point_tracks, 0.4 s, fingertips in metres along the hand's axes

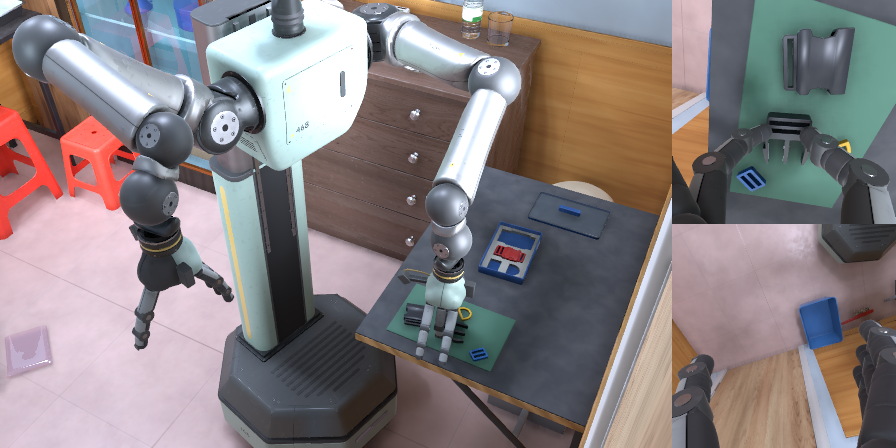R -241 137 1118, 4 74 67, 71 -49 51, 126, tips 0 -75 145, 23 74 147, 0 74 147, -23 74 147. L 220 203 1471, 4 75 66, 35 -63 69, 25, tips 0 24 146, 23 -102 129, 0 -19 148, -23 -103 129. Base. Camera 1972, -4 -75 -66
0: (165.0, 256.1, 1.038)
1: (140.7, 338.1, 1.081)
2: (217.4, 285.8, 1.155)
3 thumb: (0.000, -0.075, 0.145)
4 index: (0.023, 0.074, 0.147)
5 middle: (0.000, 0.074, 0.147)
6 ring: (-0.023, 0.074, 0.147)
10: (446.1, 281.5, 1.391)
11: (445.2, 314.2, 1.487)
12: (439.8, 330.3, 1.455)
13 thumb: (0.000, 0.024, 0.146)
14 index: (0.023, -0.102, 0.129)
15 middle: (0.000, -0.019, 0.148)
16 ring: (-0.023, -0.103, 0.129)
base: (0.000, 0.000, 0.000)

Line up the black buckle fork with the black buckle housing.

0: (165.1, 255.9, 1.038)
1: (140.7, 338.0, 1.081)
2: (217.4, 285.8, 1.155)
10: (446.1, 269.4, 1.378)
11: (444.7, 305.9, 1.468)
12: (440.2, 316.0, 1.449)
13 thumb: (0.000, 0.014, 0.143)
14 index: (0.023, -0.099, 0.132)
15 middle: (0.000, -0.003, 0.142)
16 ring: (-0.023, -0.099, 0.132)
